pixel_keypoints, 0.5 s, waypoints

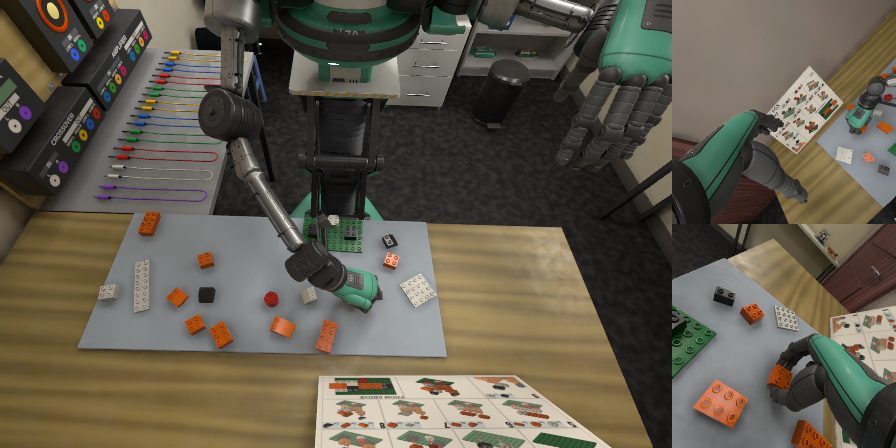R 48 164 732, -3 53 85, 100 8 -1, 30, tips 15 22 124, 24 67 125, 6 67 125, -10 40 66, -22 39 59. L 281 -124 384, -3 52 85, 28 -81 51, 96, tips 15 12 123, 21 -106 124, 4 -106 125, -13 -107 122, -28 -104 102. Base. Camera 739, 3 -53 -85

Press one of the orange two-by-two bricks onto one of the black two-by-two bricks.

R524505495512545496525546496t502525493i499489497m499489496r500500495l502500496 L815186500724304500733397500
